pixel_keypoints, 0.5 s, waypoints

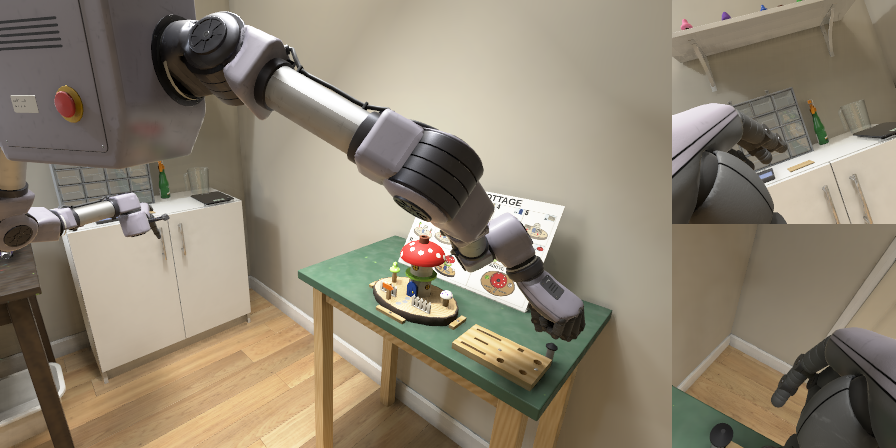R 428 213 707, 15 87 47, 68 26 -69, 19, tips 15 23 125, 23 70 125, 5 44 75, -11 40 66, -27 38 59. L -661 -5 1297, -8 43 90, 50 79 -34, 96, tips 15 12 123, 26 -105 124, 5 -106 125, -16 -106 122, -40 -102 103. Base. Camera 528, 1 -95 -33

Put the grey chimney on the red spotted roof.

R721624571704682562721694570t500500500i500500500m500500500r500499500l500500500 B500500500
